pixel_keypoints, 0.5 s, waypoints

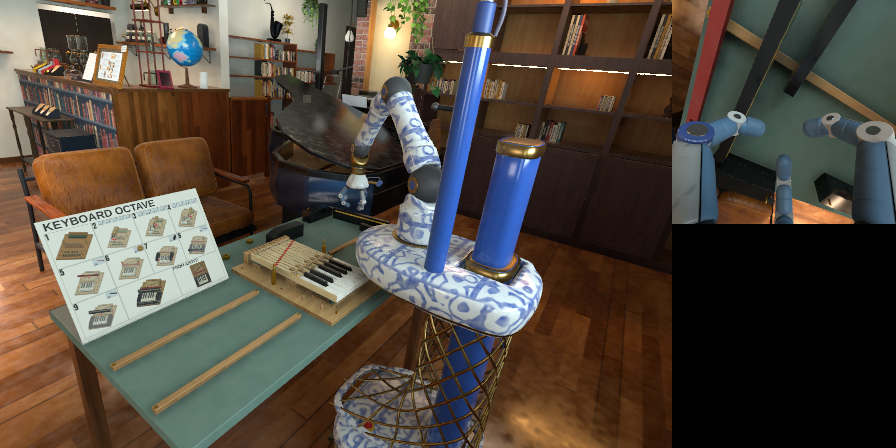R 82 -69 1600, -6 92 38, -60 27 -75, 46, tips 0 -31 133, 26 15 133, -27 15 133. Base. Camera 650, 8 -92 -38

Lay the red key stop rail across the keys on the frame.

R538439551540475551531482547t500500500i500500500m500500500 B500500500
